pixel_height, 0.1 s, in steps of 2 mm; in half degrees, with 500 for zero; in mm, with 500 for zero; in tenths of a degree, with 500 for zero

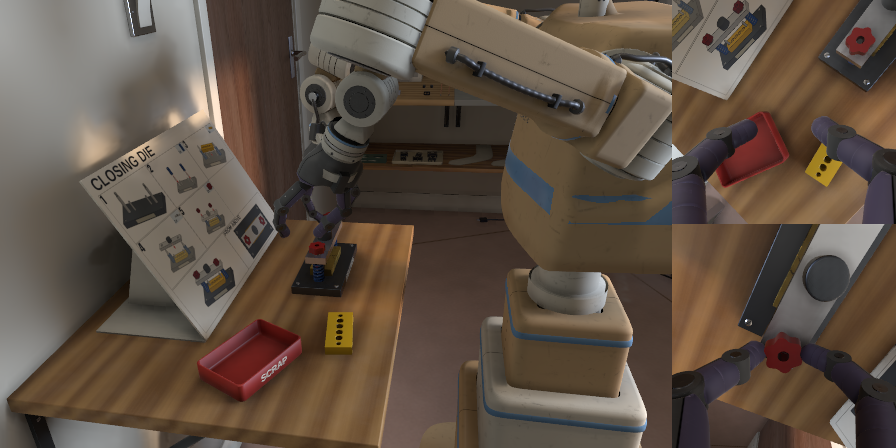R -28 430 956, 0 100 0, -97 0 -23, 25, tips 0 -22 146, 0 20 146. L -63 350 729, -41 88 23, 84 27 47, 40, tips 0 29 146, 0 -28 147. Base. Camera 1301, -2 43 90, 100 4 0

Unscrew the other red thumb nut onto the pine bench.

R330213436500463500484t500507497i500491497 L302228475500500500499i500500500 B500500500
